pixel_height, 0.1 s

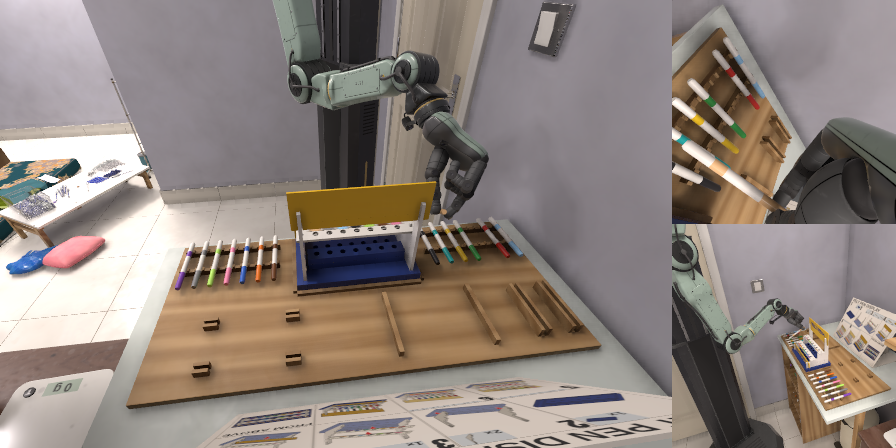R 198 342 480, -30 72 -63, 94 14 -30, 0, tips 19 44 149, 22 68 150, 8 53 78, -13 50 69. Base. Camera 489, -1 62 79, 100 1 0

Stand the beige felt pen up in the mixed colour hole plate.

R426198167483508507501t501507498i501493498m500500500r500500500 B500500500
